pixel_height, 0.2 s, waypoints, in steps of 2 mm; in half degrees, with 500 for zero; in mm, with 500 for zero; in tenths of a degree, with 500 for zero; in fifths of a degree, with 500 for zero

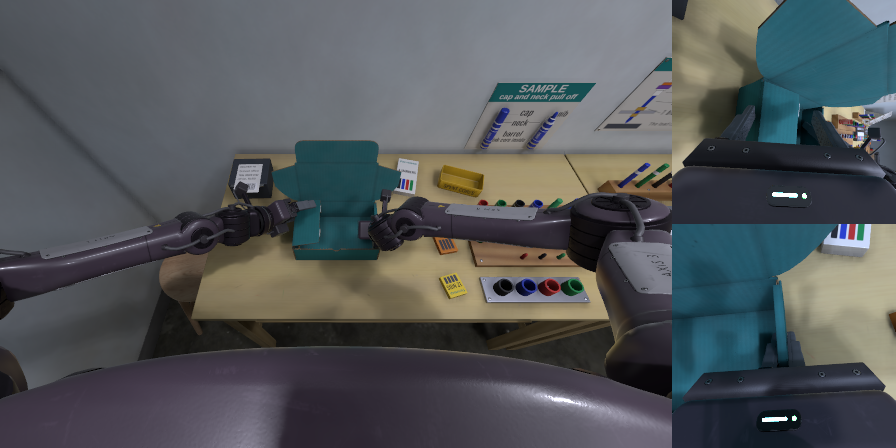R 114 699 420, 1 83 55, 100 0 -1, 9. L -97 614 421, 57 58 58, 71 -70 1, 82. Base. Head 0 58. Camera 1526, 0 85 53, 100 0 0

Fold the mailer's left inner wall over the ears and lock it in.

R373229409503500500491 L298212453500500502486 B500500500
